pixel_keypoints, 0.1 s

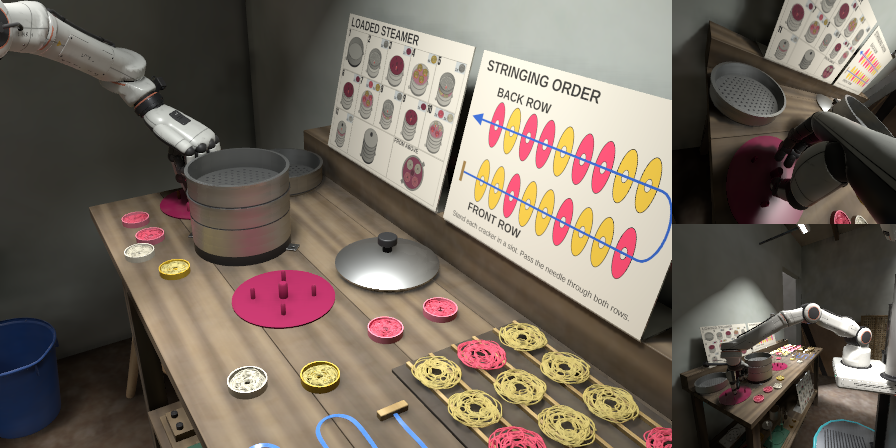R -307 -83 1440, 1 89 46, 96 12 -25, 27, tips 21 42 176, 34 90 178, 9 90 178, -14 57 93, -30 55 84. Base. Camera 613, -1 -89 -45

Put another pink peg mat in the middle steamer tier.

R357372503352447503373450502t500500500r500500500l501500500 B500500500
